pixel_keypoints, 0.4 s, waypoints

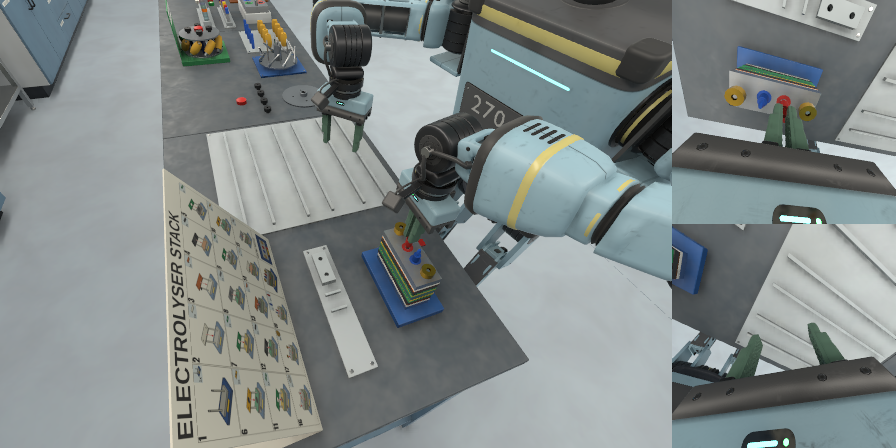R 12 -196 738, -6 65 75, -91 -35 23, 65. L 147 19 599, -6 64 77, -36 -73 58, 6. Base. Camera 619, 6 -64 -76

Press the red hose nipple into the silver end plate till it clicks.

L591450511571511506576523512 B500500500
